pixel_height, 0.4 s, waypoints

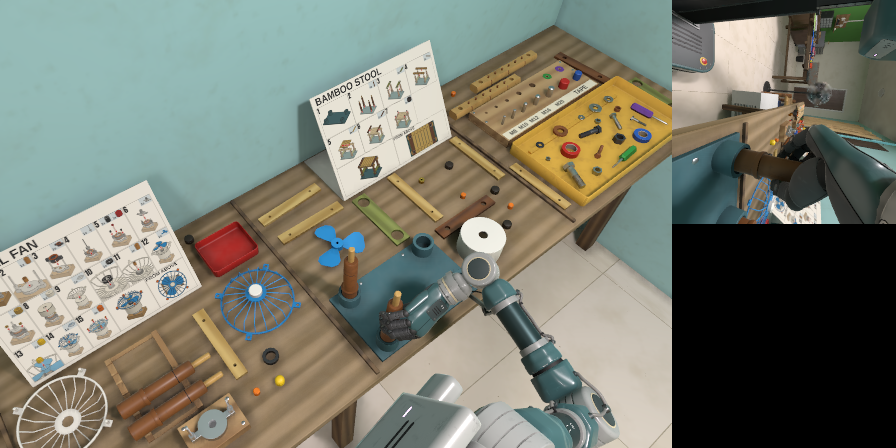R 123 1066 551, -72 62 29, -39 -1 -92, 22, tips 15 27 124, 22 66 126, 3 62 125, -12 55 120, -27 60 108. Base. Camera 1181, 0 80 61, 100 0 0

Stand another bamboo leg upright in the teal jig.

R389322105500500500486t504531488i498476491m502491496r500499500l499501501 B500500500
